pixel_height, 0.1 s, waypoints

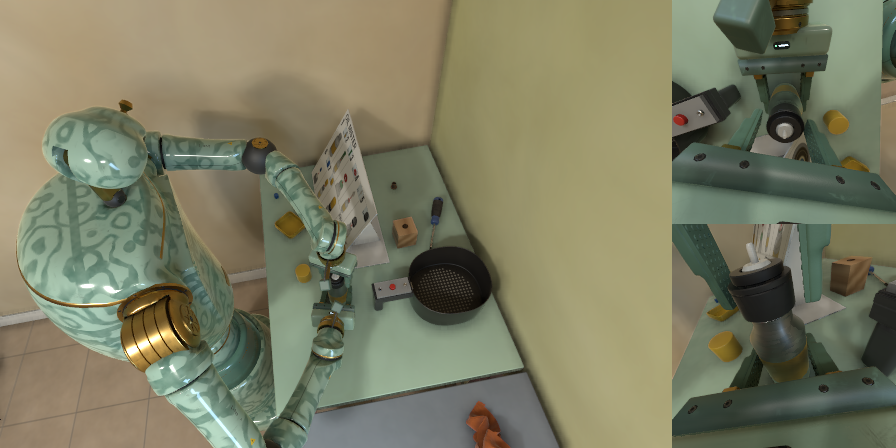R -74 1022 491, 11 31 94, 99 -1 -11, 55. L -73 942 486, 1 100 1, -92 0 39, 59. Base. Camera 1071, -6 82 57, 100 8 0

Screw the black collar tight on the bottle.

R337289048500500500489 L335277128500561500480
